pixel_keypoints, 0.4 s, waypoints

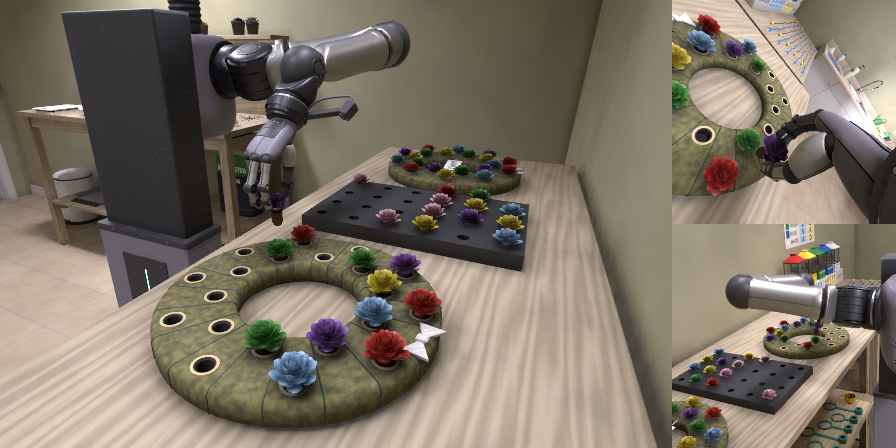R -91 -38 601, -1 92 39, -51 33 -79, 36, tips 13 14 105, 20 64 105, 5 63 105, -8 36 48. Base. Camera 1177, 1 -92 -39

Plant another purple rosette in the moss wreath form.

R398346493416464480393475505t500508499i500498500m500497499r500500500
